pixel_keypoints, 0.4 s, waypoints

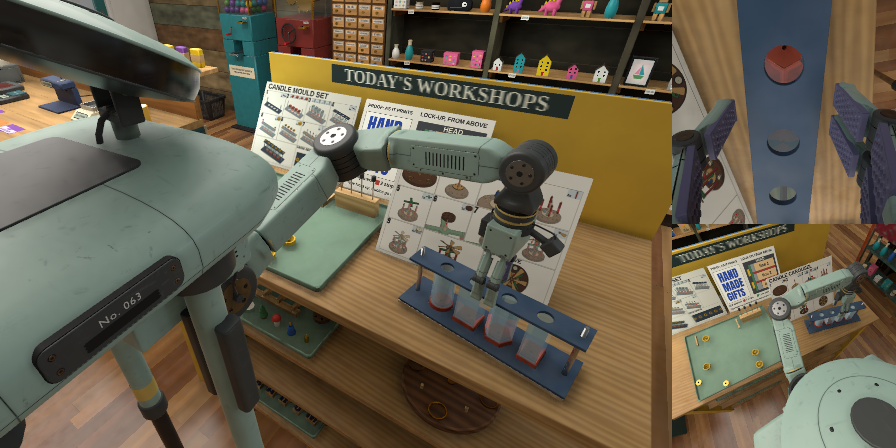R 301 114 744, 2 83 56, -70 41 -59, 74. Base. Camera 652, -2 -83 -56

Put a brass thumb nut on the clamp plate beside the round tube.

R599439562595499565587538547
